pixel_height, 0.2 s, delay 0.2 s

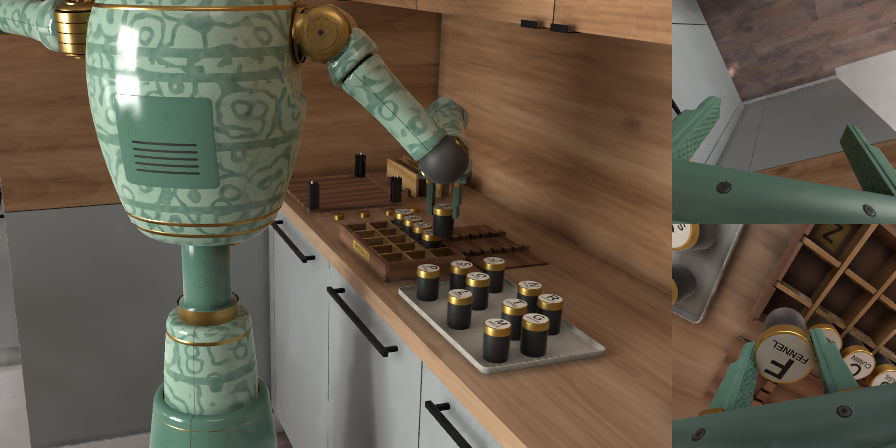R 246 531 1797, 1 100 -1, -89 1 45, 47. L -530 310 2082, 0 100 0, -98 0 20, 110. Base. Camera 674, 0 30 95, 100 -1 0

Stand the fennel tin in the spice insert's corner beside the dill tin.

R442224109500500500494 L120089364 B500500500
